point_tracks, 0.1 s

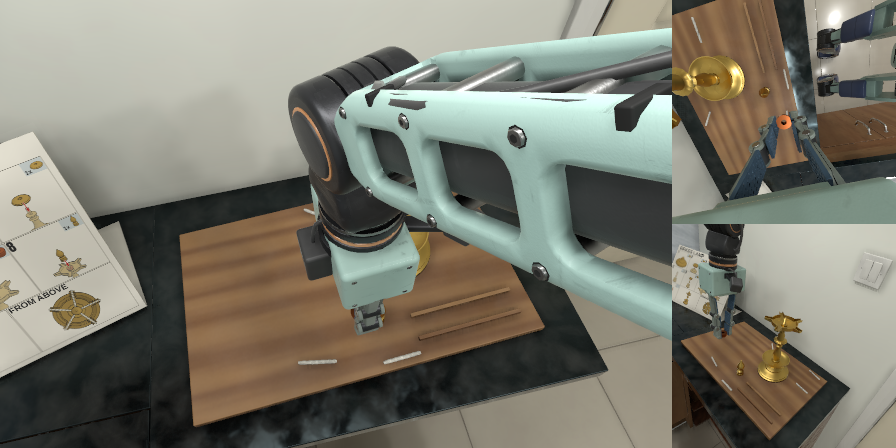R 28 92 491, 5 54 84, 28 80 -53, 22. Base. Camera 657, -5 -55 -83
0: (360.8, 254.0, 0.390)
1: (354.7, 289.0, 0.502)
2: (366.4, 323.7, 0.480)
base: (0.000, 0.000, 0.000)

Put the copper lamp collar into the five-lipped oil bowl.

0: (369.0, 192.8, 0.359)
1: (362.5, 250.5, 0.467)
2: (371.6, 275.1, 0.451)
